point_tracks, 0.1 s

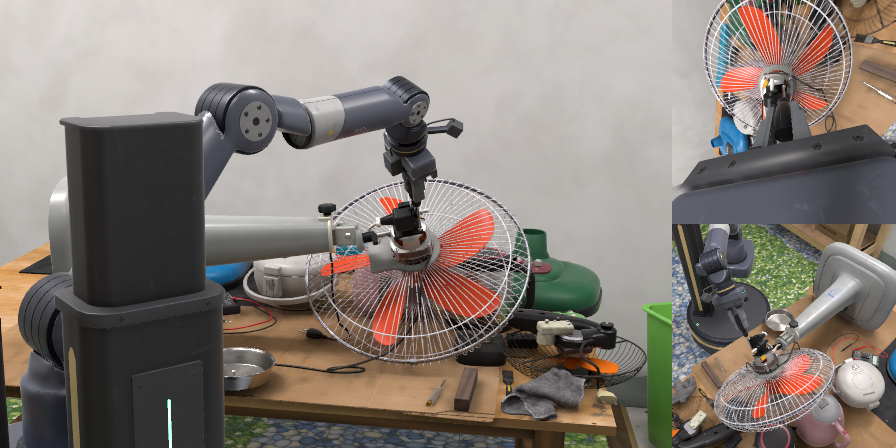R 145 -63 1762, 15 63 76, 44 65 -62, 21. Camera 683, 1 -98 -22
0: (407.7, 144.0, 1.670)
1: (408.2, 182.1, 1.774)
2: (418.9, 195.9, 1.749)

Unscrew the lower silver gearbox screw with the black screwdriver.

0: (407.5, 143.9, 1.671)
1: (412.2, 184.9, 1.769)
2: (414.3, 192.9, 1.756)
